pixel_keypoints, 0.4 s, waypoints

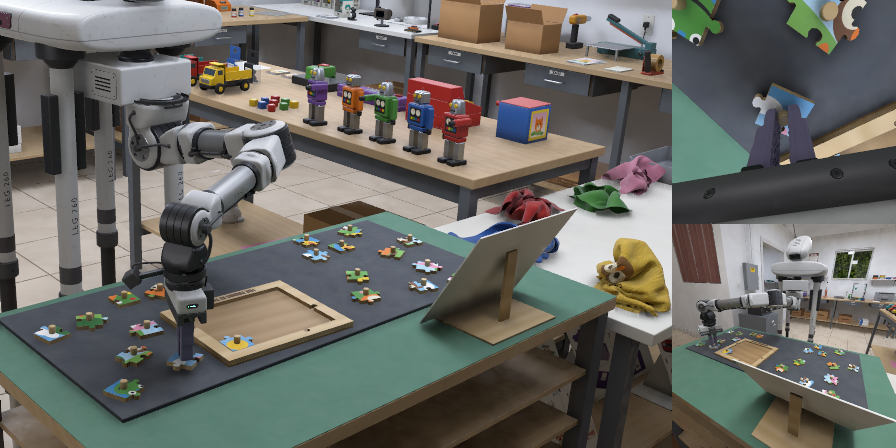R -252 211 1508, -5 94 34, -36 -33 87, 10. Base. Camera 750, 5 -94 -33

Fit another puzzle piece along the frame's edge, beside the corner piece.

R361556502364659507358653498
